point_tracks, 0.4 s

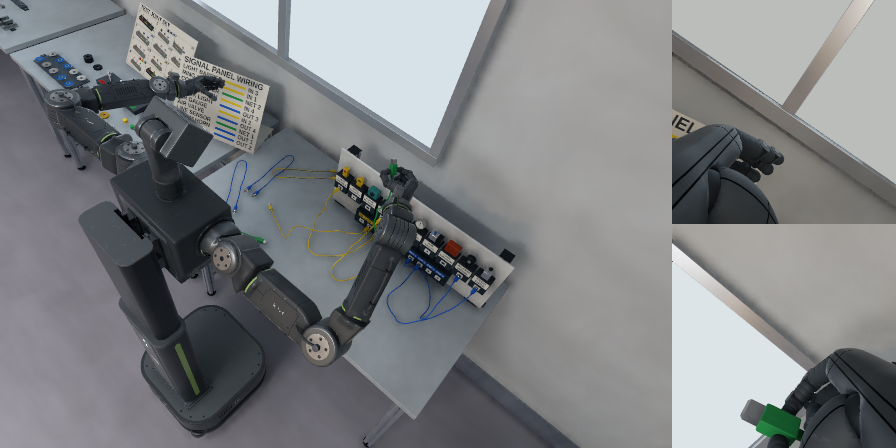R 129 -131 1027, -44 -72 54, 86 -18 48, 4, tips 14 26 90, 15 48 92, 6 38 53, -9 36 47, -18 35 43. L -420 -478 1557, 92 32 23, -12 78 -61, 81, tips 13 10 103, 18 -89 104, 3 -90 105, -11 -90 102, -24 -88 86. Base. Camera 1390, 13 -60 -79
0: (417.7, 202.7, 0.963)
1: (385.7, 168.1, 1.021)
2: (394.0, 166.9, 1.033)
3: (0.014, 0.026, 0.090)
4: (0.015, 0.048, 0.092)
5: (0.006, 0.038, 0.053)
6: (-0.009, 0.036, 0.047)
7: (-0.018, 0.035, 0.043)
10: (183.7, 75.7, 1.530)
11: (213.2, 97.7, 1.527)
12: (221.2, 80.9, 1.588)
13: (0.013, 0.010, 0.103)
14: (0.018, -0.089, 0.104)
15: (0.003, -0.090, 0.105)
16: (-0.011, -0.090, 0.102)
17: (-0.024, -0.088, 0.086)
base: (0.000, 0.000, 0.000)

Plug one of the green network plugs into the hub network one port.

0: (424.3, 186.5, 0.920)
1: (391.4, 151.1, 0.980)
2: (398.5, 150.3, 0.989)
3: (0.016, 0.039, 0.085)
4: (0.018, 0.037, 0.085)
7: (-0.018, 0.034, 0.044)
10: (183.7, 75.7, 1.529)
11: (213.2, 97.7, 1.527)
12: (221.2, 80.9, 1.588)
